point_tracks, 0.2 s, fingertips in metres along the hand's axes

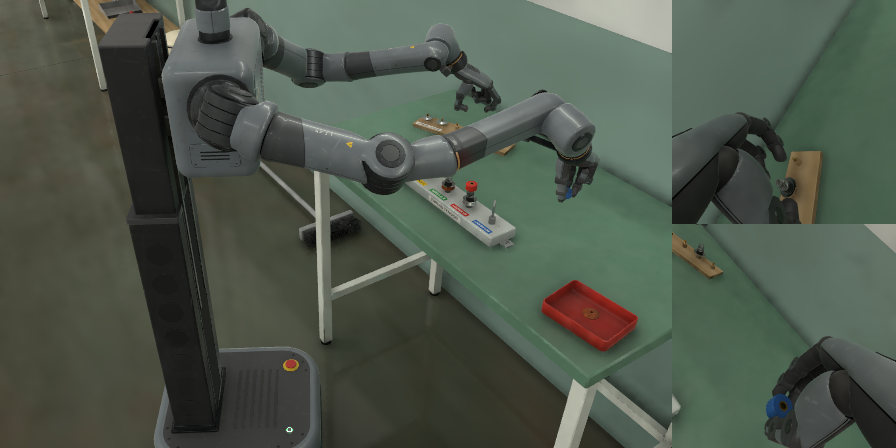R 489 -70 1441, 1 81 59, 65 -45 61, 19, tips 17 27 124, 25 64 125, 6 61 125, -14 43 56. L 378 -306 1836, 4 80 60, -100 4 2, 25, tips 17 -18 107, 26 -74 109, 6 -44 74, -13 -40 67. Base. Camera 946, -1 -81 -58
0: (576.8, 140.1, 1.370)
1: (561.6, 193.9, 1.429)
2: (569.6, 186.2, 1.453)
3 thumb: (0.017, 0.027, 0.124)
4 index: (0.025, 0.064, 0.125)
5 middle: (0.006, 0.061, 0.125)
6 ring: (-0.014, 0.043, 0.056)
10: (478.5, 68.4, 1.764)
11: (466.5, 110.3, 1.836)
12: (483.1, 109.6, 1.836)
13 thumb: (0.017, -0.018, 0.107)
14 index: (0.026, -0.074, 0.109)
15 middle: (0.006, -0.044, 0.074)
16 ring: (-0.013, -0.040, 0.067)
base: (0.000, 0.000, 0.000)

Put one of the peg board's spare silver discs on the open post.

0: (576.8, 140.2, 1.370)
1: (563.1, 192.5, 1.433)
2: (568.1, 187.7, 1.448)
3 thumb: (0.019, 0.041, 0.120)
4 index: (0.025, 0.055, 0.123)
5 middle: (0.006, 0.056, 0.123)
6 ring: (-0.013, 0.043, 0.057)
10: (464.7, 64.5, 1.810)
11: (453.6, 106.4, 1.878)
12: (469.7, 105.1, 1.880)
13 thumb: (0.017, -0.017, 0.107)
14 index: (0.027, -0.074, 0.109)
